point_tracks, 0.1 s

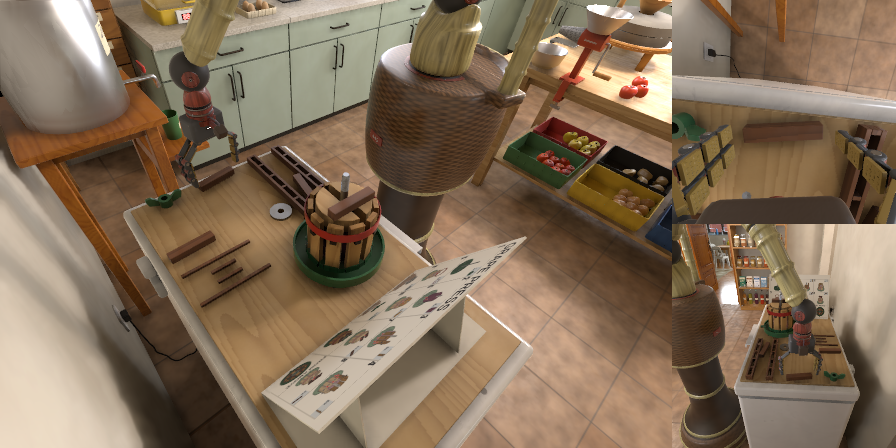R -335 -145 964, -5 68 74, 64 -54 54, 128. Base. Camera 674, 6 -68 -73
0: (204.5, 133.1, 0.876)
1: (190.9, 183.4, 0.924)
2: (235.5, 158.9, 1.004)
base: (0.000, 0.000, 0.000)

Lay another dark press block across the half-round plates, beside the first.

0: (204.5, 133.4, 0.874)
1: (190.8, 183.7, 0.922)
2: (235.5, 159.2, 1.003)
